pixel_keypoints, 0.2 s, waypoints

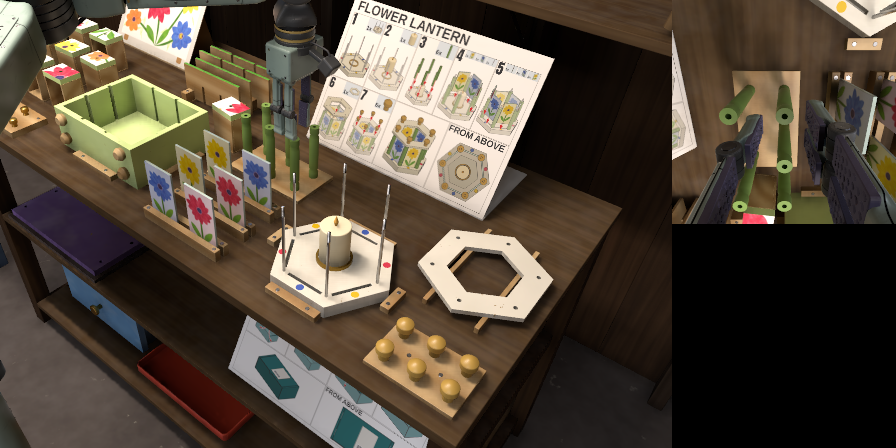R -71 -178 1062, -4 77 64, -62 48 -62, 36. Camera 701, 4 -77 -64

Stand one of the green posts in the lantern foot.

R458258506468345506447364506
